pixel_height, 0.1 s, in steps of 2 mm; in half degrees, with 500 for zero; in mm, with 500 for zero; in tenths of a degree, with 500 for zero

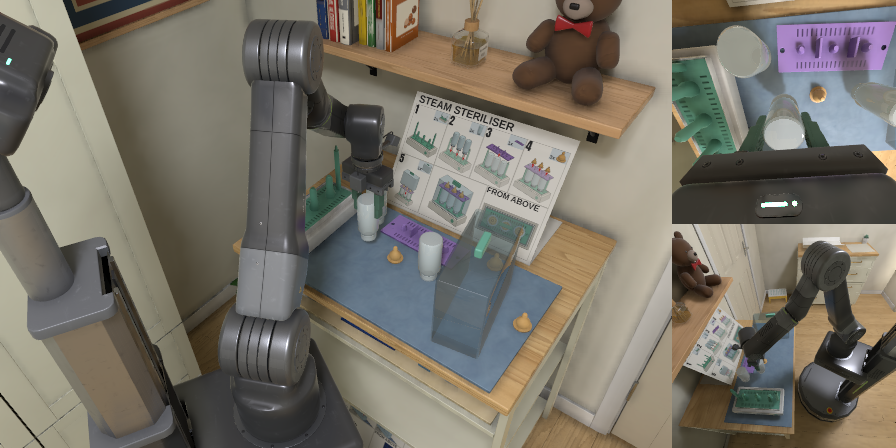R 30 810 993, 0 100 -1, 77 0 -63, 48. Base. Camera 1698, -4 65 76, 100 6 0

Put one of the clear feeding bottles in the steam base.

R361187467500500500491 B500500500
